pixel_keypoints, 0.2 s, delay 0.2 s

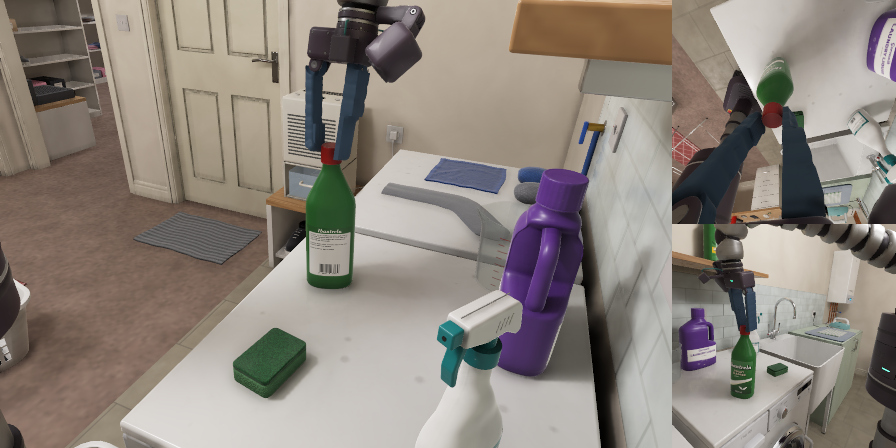R 5 -117 727, -15 95 27, 86 26 -44, 34. Camera 500, 3 -88 -47

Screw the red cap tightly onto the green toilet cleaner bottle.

R506253453491373442503375465
